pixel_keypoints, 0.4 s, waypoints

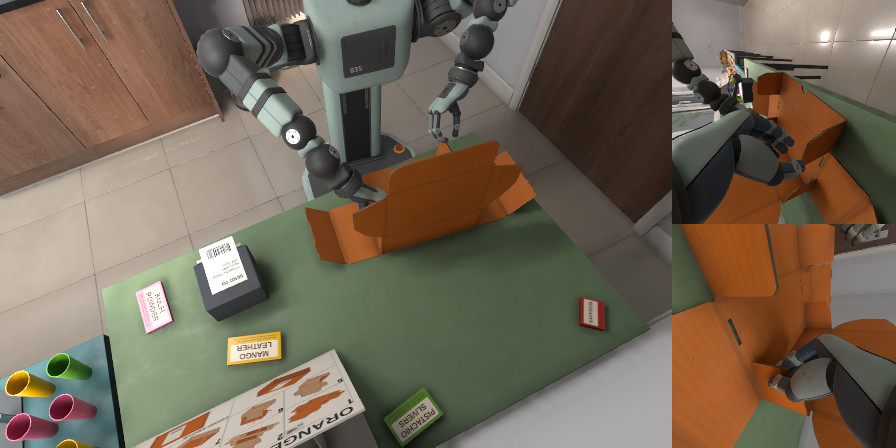R 91 3 901, 15 88 45, 97 -23 12, 0, tips 12 34 104, 17 43 106, 3 43 105, -11 41 102. L 263 -209 943, 31 85 42, 93 -36 4, 20, tips 13 -23 104, 18 -55 105, 3 -56 105, -11 -56 102. Base. Camera 821, -9 -51 -86

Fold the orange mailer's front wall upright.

R532432508534506509543503509t508538474i498474485m501487492r501495498 L598319544616389531604395531t500500500i500500501m500499500r500500500 B500501500
